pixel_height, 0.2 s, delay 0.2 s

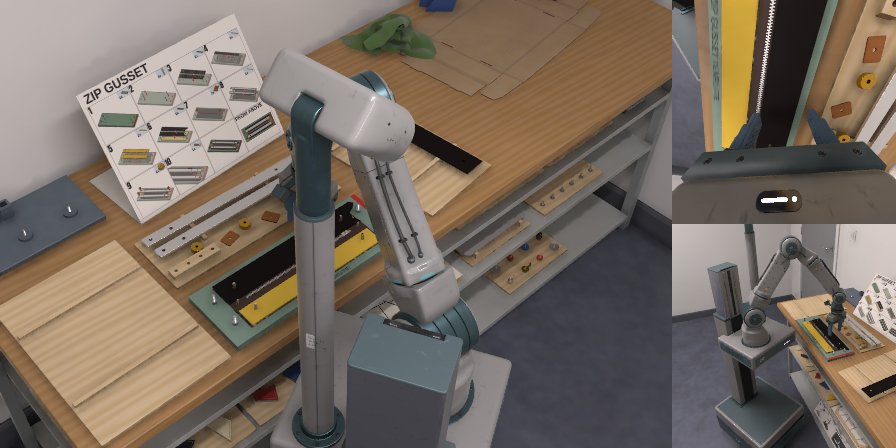R -53 1311 1268, -2 100 -2, -86 -1 52, 67. Base. Camera 1379, 0 72 69, 100 0 0

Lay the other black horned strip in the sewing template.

R345194068501453498497
